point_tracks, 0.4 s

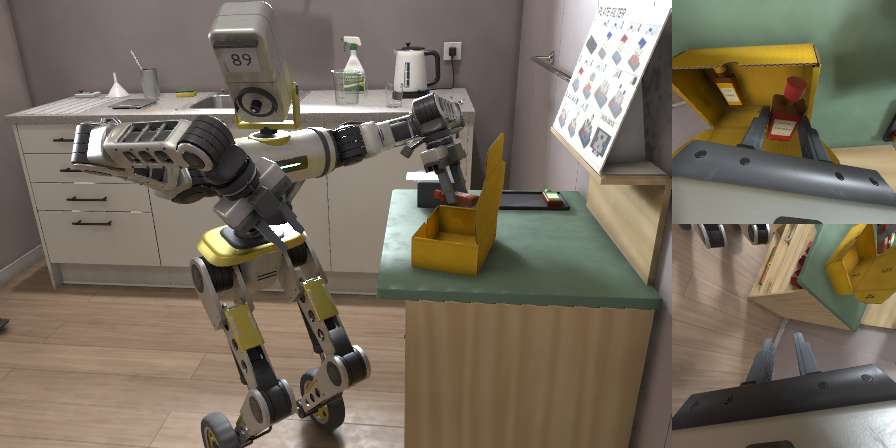R -77 18 909, 50 62 60, 65 -73 21, 28. L 281 -68 1315, 34 93 10, 65 -31 69, 40. Base. Camera 1348, -4 -93 -37
0: (242.5, 184.6, 0.836)
1: (277.0, 245.3, 0.903)
2: (297.2, 223.2, 0.914)
10: (439.4, 144.7, 1.303)
11: (462.4, 190.2, 1.336)
12: (449.3, 197.4, 1.295)
base: (0.000, 0.000, 0.000)

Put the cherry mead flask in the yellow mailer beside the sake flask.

0: (242.5, 184.6, 0.837)
1: (277.1, 245.2, 0.904)
2: (297.2, 223.1, 0.914)
10: (434.4, 154.7, 1.242)
11: (454.5, 203.9, 1.267)
12: (451.0, 206.7, 1.251)
